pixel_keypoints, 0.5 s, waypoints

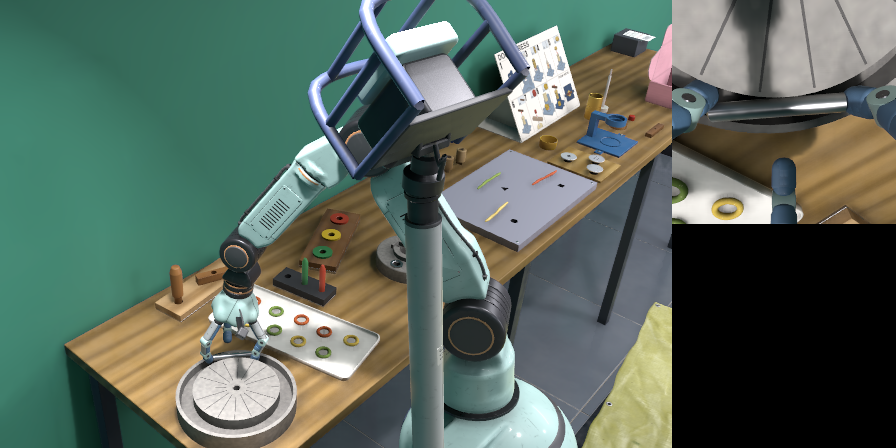R -219 256 1591, -18 84 51, -95 -29 15, 74, tips 0 -55 147, 41 26 147, -27 16 144. Base. Camera 1140, 4 -84 -54

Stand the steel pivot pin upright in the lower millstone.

R404614475424690481377668483t500504500i502499500m484509502 B500500500
